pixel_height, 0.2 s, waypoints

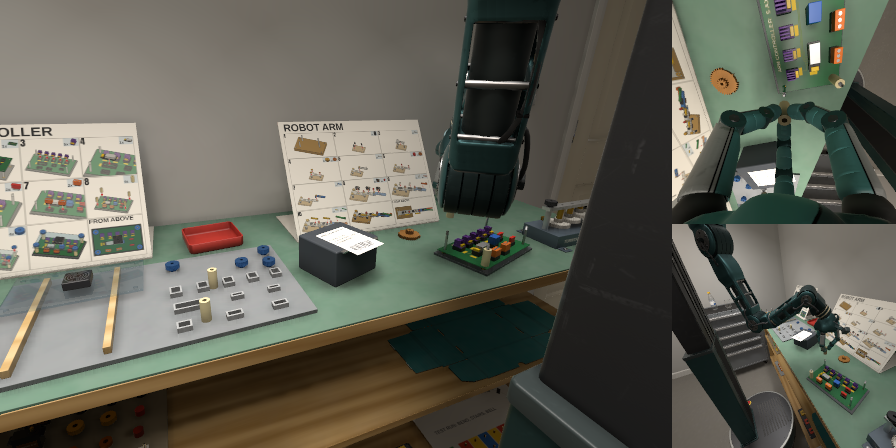R 256 235 757, 0 100 1, 0 1 -100, 10, tips 0 -12 152, 12 7 152, -12 7 152. Base. Camera 365, 1 36 93, 100 -3 0

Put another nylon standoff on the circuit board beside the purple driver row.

R450204123500500500490t500509496i490495494m510493494 B500500500
